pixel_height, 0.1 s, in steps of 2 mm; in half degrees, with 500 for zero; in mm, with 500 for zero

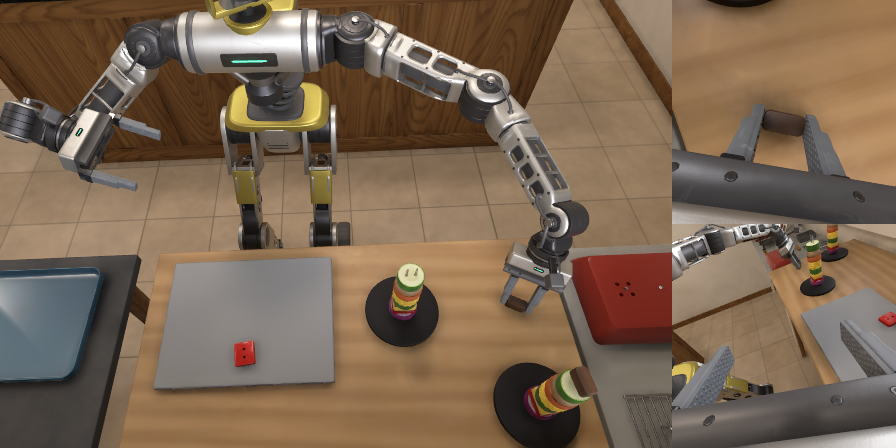R -379 608 531, 93 34 -14, -16 4 -99, 110. L 346 851 336, -19 91 -38, -89 0 45, 40. Camera 1732, -3 85 53, 100 3 0

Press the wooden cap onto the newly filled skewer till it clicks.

R141157562500500500500 L519296452500496500494
